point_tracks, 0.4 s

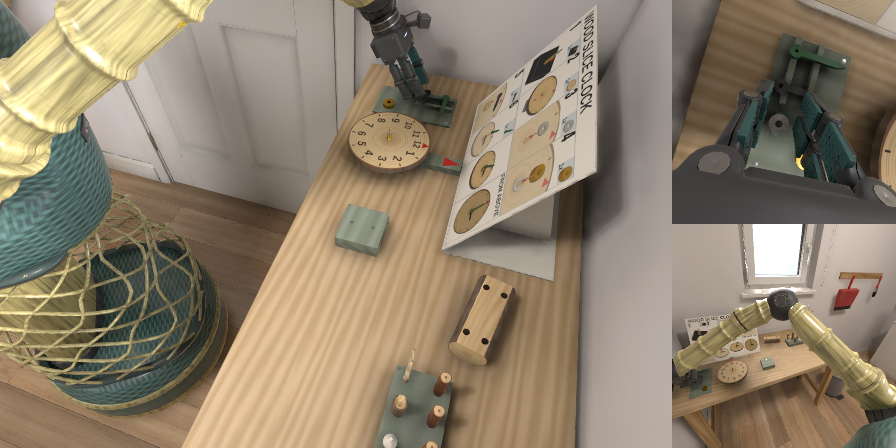R 179 -321 1026, 48 63 61, -32 77 -55, 35. Base. Camera 687, -3 -59 -81
0: (392.0, 37.0, 0.954)
1: (415.7, 76.2, 1.041)
2: (410.4, 90.5, 1.011)
base: (0.000, 0.000, 0.000)

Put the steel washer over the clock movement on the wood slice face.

0: (392.3, 34.1, 0.948)
1: (414.4, 78.2, 1.026)
2: (412.5, 83.4, 1.015)
